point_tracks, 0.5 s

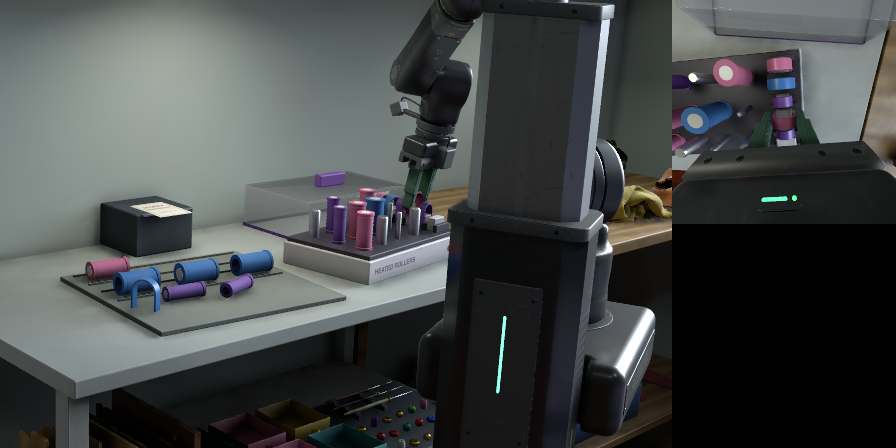R 143 -43 2007, -22 91 35, 60 -15 79, 33. Base. Camera 514, 6 -97 -23
0: (431.2, 136.5, 1.965)
1: (406.2, 200.9, 1.986)
2: (422.2, 196.9, 2.027)
base: (0.000, 0.000, 0.000)

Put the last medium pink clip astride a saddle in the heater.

0: (430.4, 150.4, 1.970)
1: (410.3, 213.1, 2.004)
2: (416.6, 211.4, 2.020)
